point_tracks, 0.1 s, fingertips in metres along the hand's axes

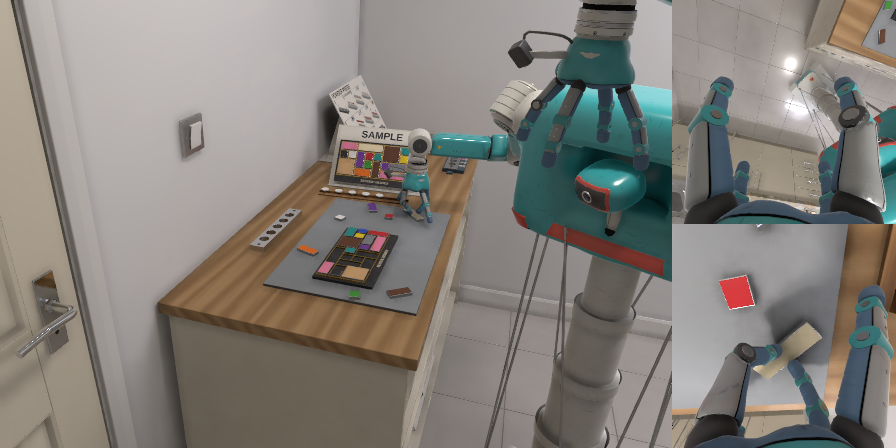R 236 -40 1645, -1 90 43, 92 -15 36, 13, tips 0 -12 122, 90 0 113, 0 15 122, -90 0 113. L 295 -95 662, -2 90 43, -69 -32 65, 126, tips 0 73 123, 73 0 123, 0 -73 123, -73 0 123. Base. Camera 695, 2 -90 -43
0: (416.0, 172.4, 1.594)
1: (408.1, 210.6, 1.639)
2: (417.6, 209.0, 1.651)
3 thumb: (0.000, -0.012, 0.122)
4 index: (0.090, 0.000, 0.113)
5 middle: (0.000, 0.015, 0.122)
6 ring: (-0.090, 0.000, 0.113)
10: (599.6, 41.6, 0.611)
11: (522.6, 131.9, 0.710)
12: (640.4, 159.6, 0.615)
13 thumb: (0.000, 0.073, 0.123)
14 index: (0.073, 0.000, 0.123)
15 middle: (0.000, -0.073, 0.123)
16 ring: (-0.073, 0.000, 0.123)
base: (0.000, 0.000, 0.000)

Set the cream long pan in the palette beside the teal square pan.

0: (416.1, 168.2, 1.588)
1: (410.0, 206.3, 1.637)
2: (415.8, 205.3, 1.644)
3 thumb: (0.000, -0.007, 0.119)
4 index: (0.084, 0.000, 0.117)
5 middle: (0.000, 0.006, 0.118)
6 ring: (-0.084, 0.000, 0.117)
10: (599.6, 41.5, 0.611)
11: (522.7, 131.7, 0.710)
12: (640.4, 159.4, 0.615)
